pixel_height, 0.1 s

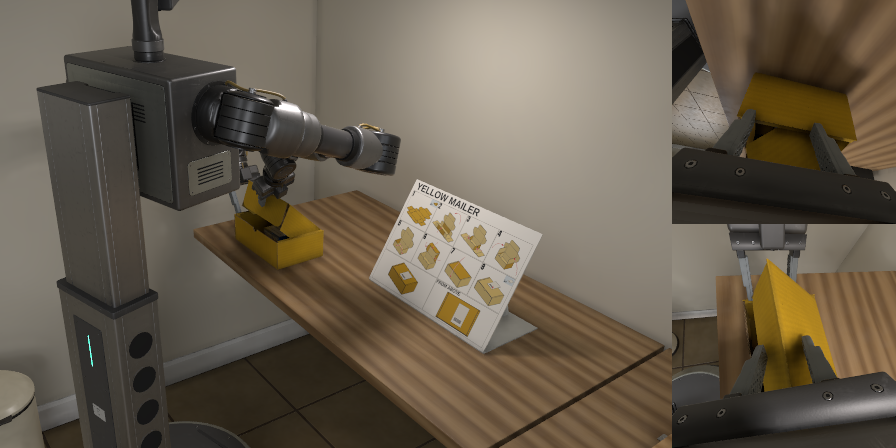R -170 718 1792, -18 75 64, 77 -29 56, 45. L -243 796 1908, 31 85 -42, 80 0 60, 70. Base. Camera 887, 1 41 91, 100 -3 0

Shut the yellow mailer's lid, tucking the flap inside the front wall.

R267204149509500488499 L249209080501500501500 B500500500
